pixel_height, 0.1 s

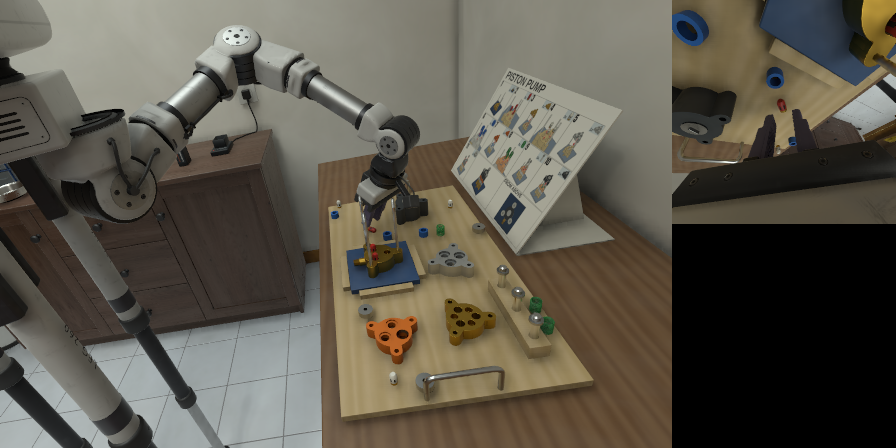R 6 449 742, -30 91 29, -71 -1 -71, 24. Base. Camera 504, -9 52 85, 99 17 0

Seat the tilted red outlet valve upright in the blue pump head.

R371218051500500500500 B500500500
